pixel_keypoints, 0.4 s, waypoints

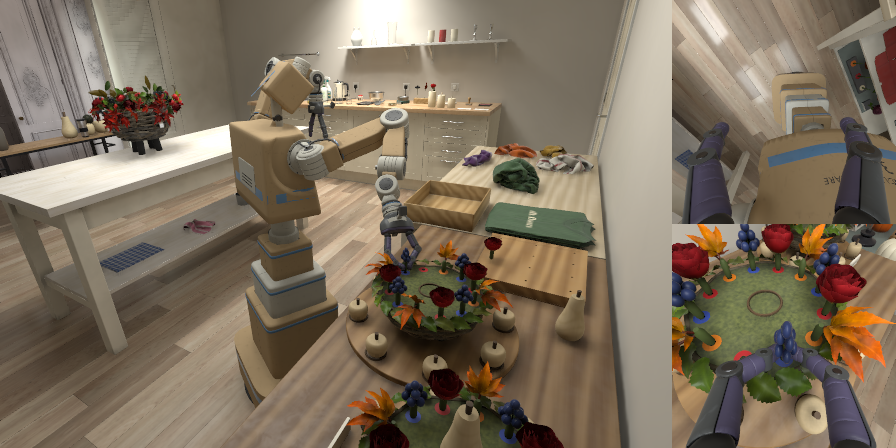R 183 109 992, 14 89 -44, -99 10 -12, 1, tips 0 -9 145, 0 9 144. L -78 -379 1637, 4 91 41, 49 34 -80, 126, tips 0 75 146, 0 -74 147. Base. Camera 648, -4 -91 -42

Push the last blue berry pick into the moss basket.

R559498498570558499565559500t500509495i500486494 L480325499489372499474364499 B500500500
